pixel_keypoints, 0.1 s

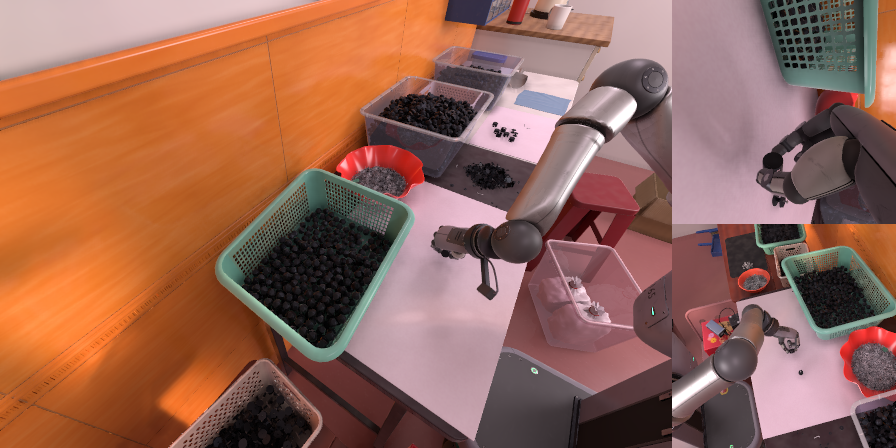R 248 65 669, 25 37 89, -82 -40 40, 8, tips 13 24 104, 13 52 106, 6 36 59, -8 34 53. Camera 556, 0 -70 -71

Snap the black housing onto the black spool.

R619494522613537511606532506t500503499i500497499m500500500r500500500
